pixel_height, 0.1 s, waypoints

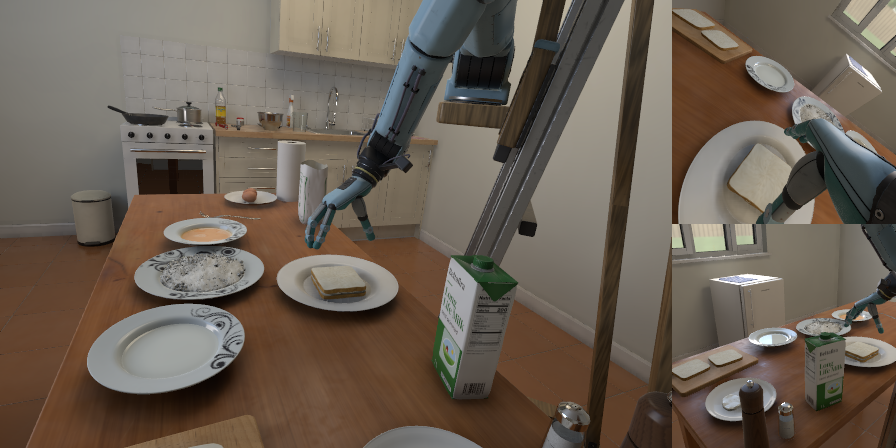R 36 283 751, 5 99 -10, -91 0 -43, 96, tips 14 -24 118, 22 108 123, 4 113 124, -14 113 120, -29 106 101. Camera 401, 2 31 95, 100 -8 0

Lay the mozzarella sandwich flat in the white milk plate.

R339256079500501499500t500500500i500504498m500500500r500500500l500501499
